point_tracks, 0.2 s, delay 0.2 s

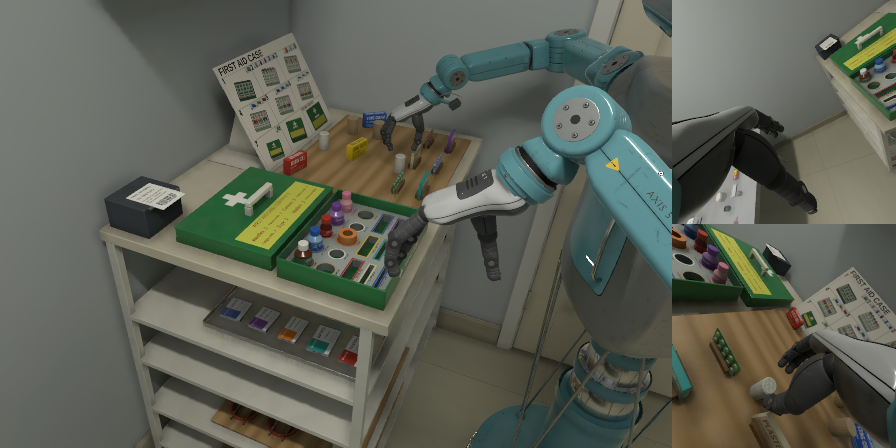R 175 -208 1401, -4 83 55, -100 -4 0, 47, tips 15 16 125, 21 78 126, 4 78 125. L 130 51 636, -4 83 55, 99 10 -8, 96, tips 15 12 123, 21 -106 124, 4 -106 125. Base. Camera 680, 4 -83 -55
0: (406.3, 100.7, 1.335)
1: (413.9, 144.9, 1.401)
2: (388.7, 143.8, 1.401)
3: (0.015, 0.016, 0.125)
4: (0.021, 0.078, 0.126)
5: (0.004, 0.078, 0.125)
10: (460.7, 177.3, 0.570)
11: (492.4, 270.7, 0.632)
12: (395.0, 260.3, 0.640)
13: (0.015, 0.012, 0.123)
14: (0.021, -0.106, 0.124)
15: (0.004, -0.106, 0.125)
base: (0.000, 0.000, 0.000)

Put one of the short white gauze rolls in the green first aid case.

0: (405.1, 111.1, 1.349)
1: (411.1, 154.4, 1.416)
2: (388.7, 153.4, 1.415)
3: (0.015, 0.020, 0.125)
4: (0.021, 0.072, 0.126)
5: (0.004, 0.076, 0.125)
10: (460.5, 177.5, 0.570)
11: (492.3, 270.8, 0.632)
12: (394.8, 260.4, 0.640)
